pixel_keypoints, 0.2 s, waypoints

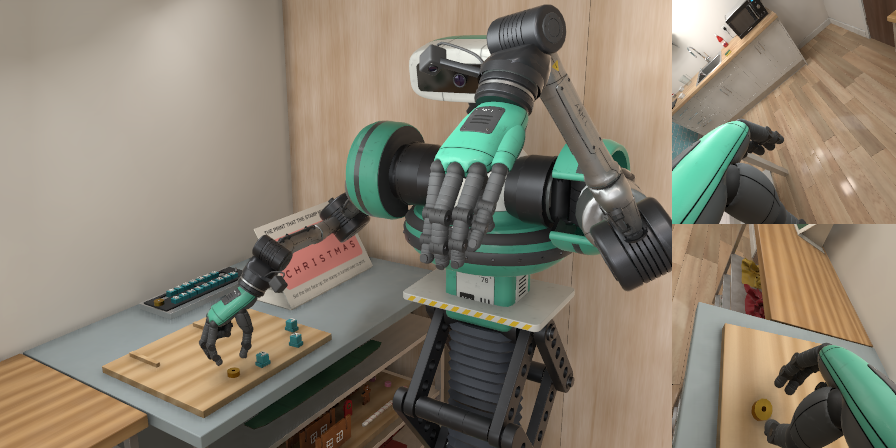R -213 262 1442, 3 95 30, -93 14 -33, 35, tips 15 21 124, 24 72 125, 6 72 125, -9 40 66, -21 39 59. L 129 13 738, 3 95 30, 61 -25 75, 96, tips 15 12 123, 21 -106 124, 4 -106 125, -13 -107 122, -28 -104 102. Base. Camera 728, -3 -96 -29

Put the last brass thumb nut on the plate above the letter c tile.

R390615500409693500379702499t500500500i500501501m500499500l499500499 L626344500649496500595541500 B500500500
